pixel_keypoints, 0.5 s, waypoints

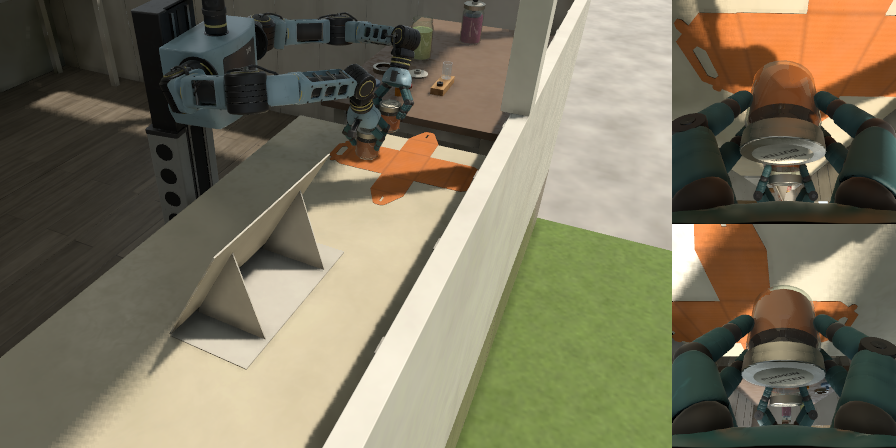R 87 -235 1639, 15 52 84, -92 -25 32, 51, tips 19 -33 131, 19 34 131, -19 34 131, -19 -35 131. L 164 -334 1787, -19 96 21, 91 25 -33, 52, tips 19 34 130, 19 -35 131, -19 -35 131, -19 33 131. Base. Camera 905, 1 -81 -58

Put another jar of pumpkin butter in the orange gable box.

R558340550570384548553378545t499523494i502462486m502462486r502537487 L582301504582362505565357503t500475493i501538487m501538487r501463486 B500500500
